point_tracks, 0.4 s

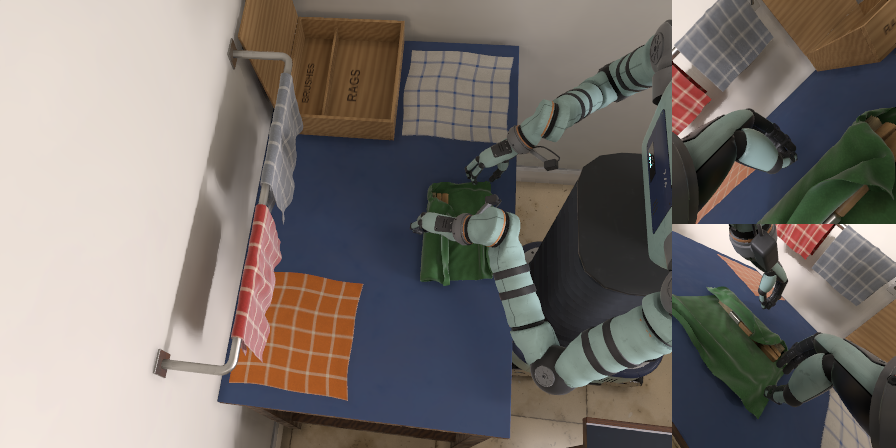R 338 -103 1424, -7 53 85, -99 8 -13, 28, tips 13 19 105, 18 60 105, 3 60 105. L 197 11 1390, -18 22 96, 96 27 12, 0, tips 13 -34 103, 18 -44 104, 4 -46 104. Base. Camera 1364, -9 -38 -92
0: (497.8, 144.6, 1.323)
1: (492.8, 177.0, 1.427)
2: (472.6, 178.5, 1.421)
3: (0.013, 0.019, 0.105)
4: (0.018, 0.060, 0.105)
5: (0.003, 0.060, 0.105)
10: (441.9, 215.3, 1.275)
11: (427.4, 229.0, 1.392)
12: (418.9, 226.6, 1.389)
13: (0.013, -0.034, 0.103)
14: (0.018, -0.044, 0.104)
15: (0.004, -0.046, 0.104)
base: (0.000, 0.000, 0.000)

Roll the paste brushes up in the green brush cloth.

0: (498.0, 144.6, 1.322)
1: (493.0, 177.1, 1.427)
2: (472.7, 178.6, 1.421)
4: (0.018, 0.059, 0.105)
10: (442.0, 217.9, 1.294)
11: (428.0, 231.2, 1.410)
12: (418.6, 228.5, 1.407)
13: (0.013, -0.032, 0.105)
14: (0.018, -0.047, 0.106)
15: (0.004, -0.048, 0.106)
